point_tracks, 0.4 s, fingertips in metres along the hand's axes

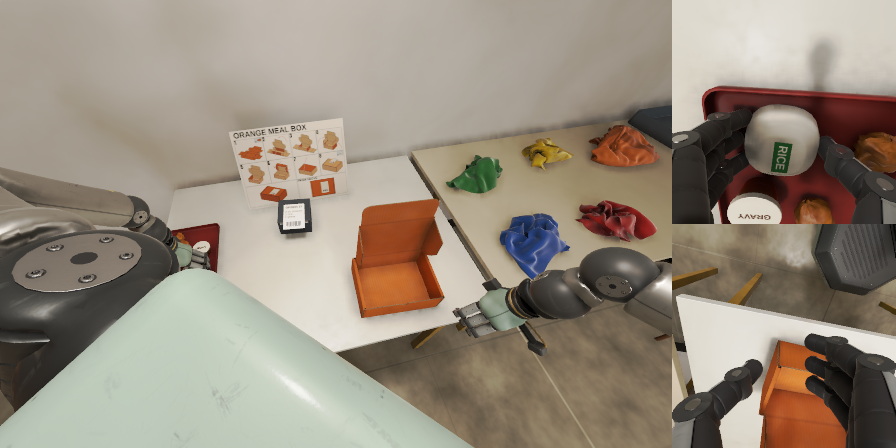R 336 218 611, -10 45 89, -87 39 -30, 40, tips 0 -30 145, 23 28 147, 0 28 147, -23 28 147. L -477 157 829, 0 60 80, -98 17 -12, 68, tips 0 40 145, 23 -38 146, 0 -46 147, -23 -39 146. Base. Head 32 53. Camera 783, 0 -60 -80
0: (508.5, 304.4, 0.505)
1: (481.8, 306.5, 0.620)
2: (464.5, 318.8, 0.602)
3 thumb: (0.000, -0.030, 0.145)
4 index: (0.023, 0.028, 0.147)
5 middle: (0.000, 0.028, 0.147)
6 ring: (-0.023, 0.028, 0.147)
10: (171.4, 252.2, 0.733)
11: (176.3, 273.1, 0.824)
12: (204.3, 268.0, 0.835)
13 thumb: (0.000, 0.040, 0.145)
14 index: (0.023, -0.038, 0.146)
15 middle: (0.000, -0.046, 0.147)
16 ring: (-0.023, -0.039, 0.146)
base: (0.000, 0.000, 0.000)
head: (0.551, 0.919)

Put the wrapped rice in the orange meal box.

0: (508.7, 304.5, 0.504)
1: (481.9, 306.5, 0.620)
2: (464.6, 318.8, 0.602)
10: (168.7, 249.5, 0.722)
11: (176.9, 270.4, 0.813)
12: (199.7, 266.3, 0.822)
13 thumb: (0.000, 0.031, 0.144)
14 index: (0.023, -0.031, 0.146)
15 middle: (0.000, -0.042, 0.147)
16 ring: (-0.023, -0.032, 0.146)
